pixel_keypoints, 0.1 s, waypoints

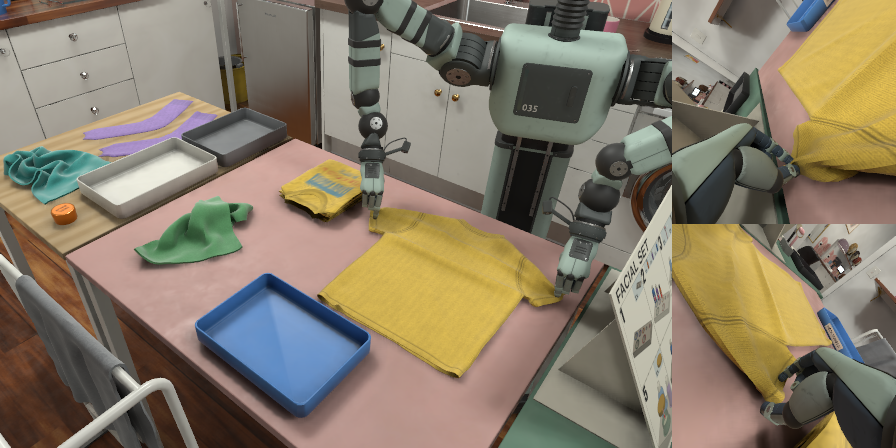R 96 -36 1259, 1 80 60, -7 60 -80, 20, tips 12 17 105, 13 62 105, 6 37 62, -8 34 55. L 444 134 1022, 0 81 59, 48 -52 71, 0, tips 13 -34 103, 14 -45 104, 6 -38 53, -8 -36 47. Base. Camera 1534, 0 -81 -59

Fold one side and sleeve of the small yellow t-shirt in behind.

R540406482538463485538480480t500500500i500499500m500500499r500500499 L737527500t504469481i506529481m500500500r500500500 B500500500
